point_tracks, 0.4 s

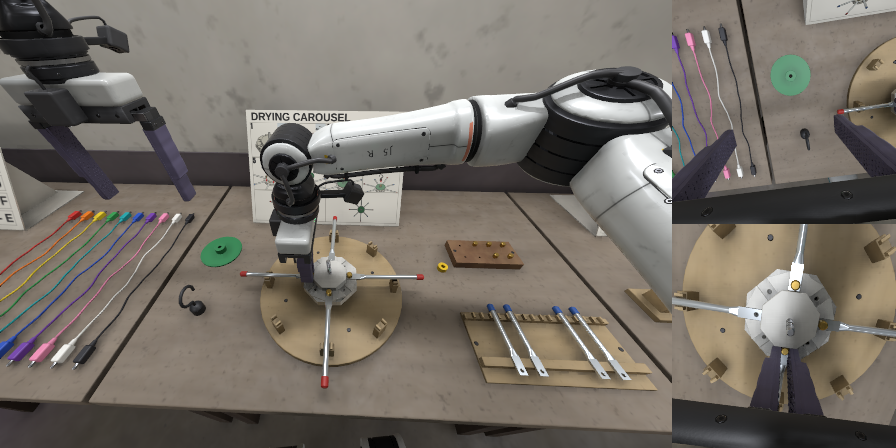R -59 100 460, -1 73 69, -4 69 -73, 9. L -321 -56 380, 0 73 68, 100 2 -3, 128. Base. Camera 1227, 0 -73 -68
0: (300.6, 230.8, 0.377)
1: (307.4, 266.0, 0.471)
2: (305.5, 278.1, 0.449)
10: (94.2, 115.1, 0.298)
11: (188.8, 190.9, 0.378)
12: (103.7, 189.1, 0.382)
base: (0.000, 0.000, 0.000)

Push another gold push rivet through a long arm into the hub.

0: (300.8, 230.3, 0.377)
1: (307.4, 267.6, 0.466)
2: (306.1, 276.0, 0.452)
10: (94.3, 114.8, 0.298)
11: (188.9, 190.7, 0.378)
12: (103.8, 188.9, 0.382)
